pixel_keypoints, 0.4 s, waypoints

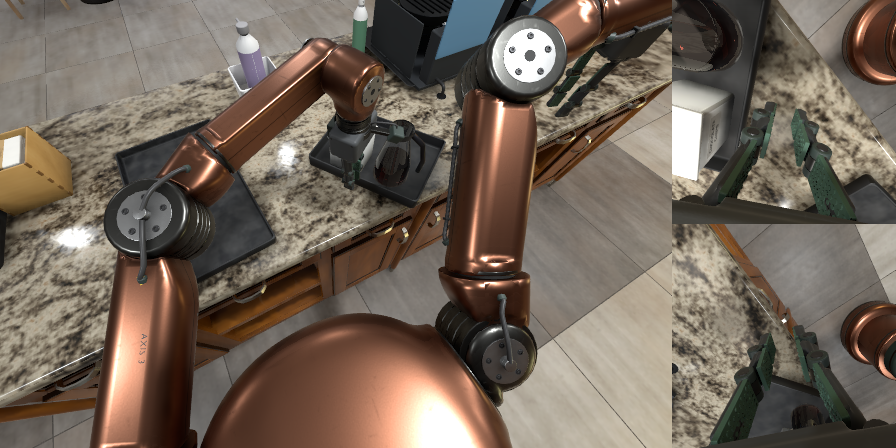R 524 -281 623, 0 49 87, 14 86 -48, 26. L 40 -114 662, 4 41 91, -48 81 -34, 23. Camera 642, 0 -48 -88

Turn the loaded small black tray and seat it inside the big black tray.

R769238501718309501729329502 L528365573522423562529405560
